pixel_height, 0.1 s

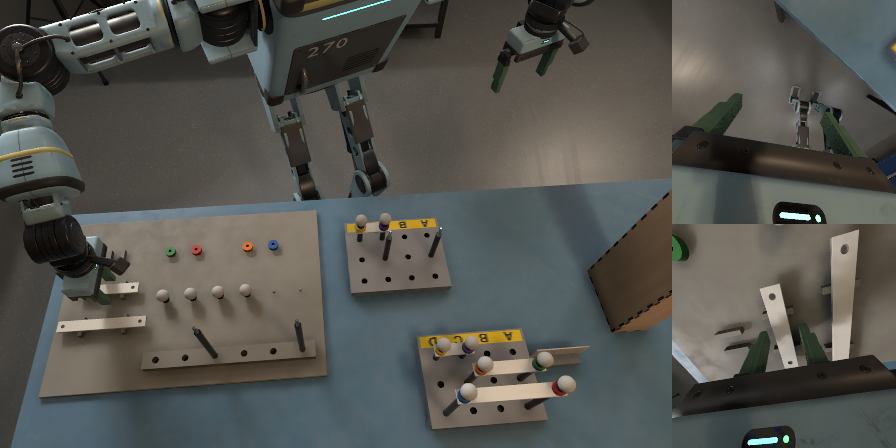R -469 892 397, 0 100 2, 8 2 -100, 42. L 396 694 802, 0 100 0, -90 0 -44, 110. Base. Camera 923, 0 85 53, 100 0 0

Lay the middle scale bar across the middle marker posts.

R106287031500500500460 L518076229 B500500500
